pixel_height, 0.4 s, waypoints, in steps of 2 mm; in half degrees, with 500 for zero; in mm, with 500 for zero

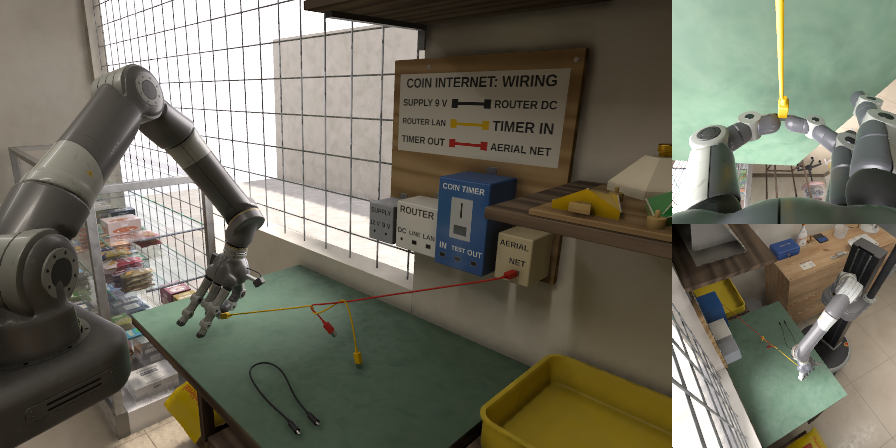R -310 564 1113, -29 96 0, -45 -14 -88, 4, tips 0 -16 157, 30 95 177, 0 11 160, -30 103 174. Camera 1384, 0 27 96, 100 0 0

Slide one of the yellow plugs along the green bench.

R215312409500500500496t500518487i500500500m500474482r500506496
